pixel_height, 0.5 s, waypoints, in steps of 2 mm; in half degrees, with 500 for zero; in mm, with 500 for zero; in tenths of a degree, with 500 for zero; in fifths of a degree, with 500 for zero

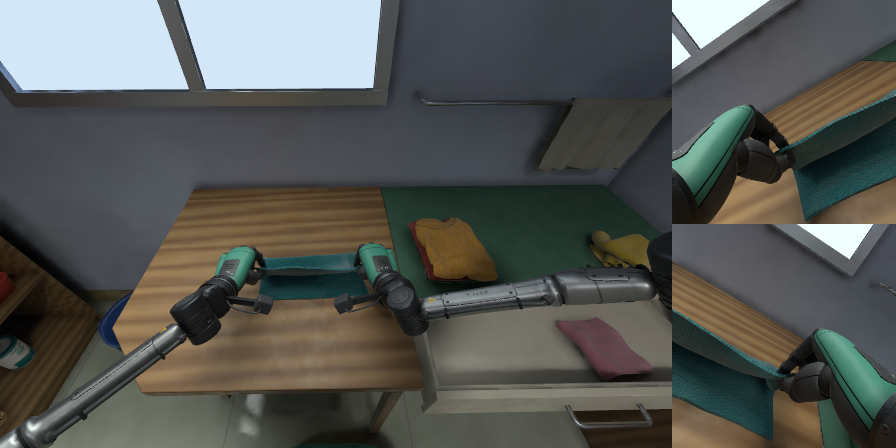R 53 526 388, -22 87 44, -7 -47 88, 0, tips 9 42 124, 17 51 125, 6 45 63, -10 43 56, -22 42 51. L -177 525 381, 17 87 46, 2 47 -88, 0, tips 16 -39 123, 17 -52 124, 6 -45 63, -10 -43 56, -22 -42 51. Base. Head 0 41. Camera 1375, 0 70 71, 100 0 0

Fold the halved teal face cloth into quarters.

R357282407514500500500t511537480i508464478m500500500r500500500l500500500 L262283407514498502500t504467483i506530482m500500500r500500500l501500501 B500500500 E500500
